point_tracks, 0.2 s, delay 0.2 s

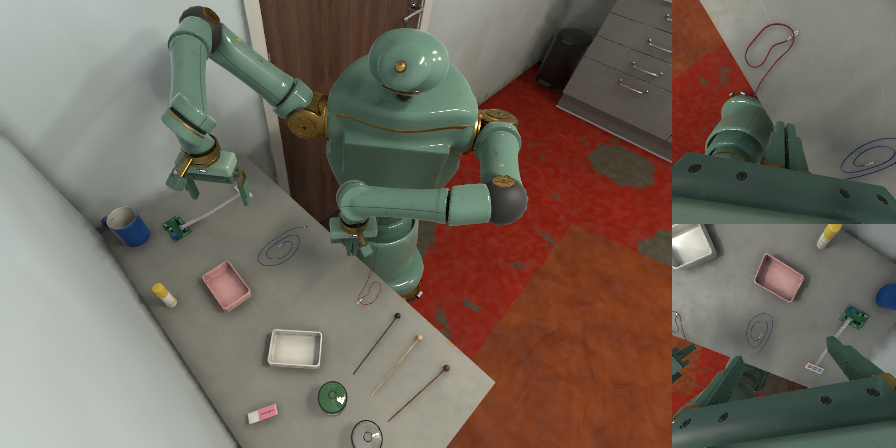R -260 -63 799, 0 58 81, -99 -12 9, 110. L 41 70 942, 0 58 81, -100 4 -3, 2. Camera 876, 0 -57 -82
0: (203.2, 156.0, 0.701)
1: (247.4, 198.5, 0.793)
2: (191.8, 191.9, 0.805)
10: (352.6, 223.0, 0.844)
11: (346.4, 249.6, 0.942)
12: (354.7, 249.3, 0.942)

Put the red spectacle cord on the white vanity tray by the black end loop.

0: (196.4, 141.1, 0.669)
1: (243.3, 187.3, 0.761)
2: (185.4, 180.6, 0.772)
10: (353.1, 213.4, 0.812)
11: (347.0, 242.0, 0.909)
12: (354.8, 241.7, 0.910)
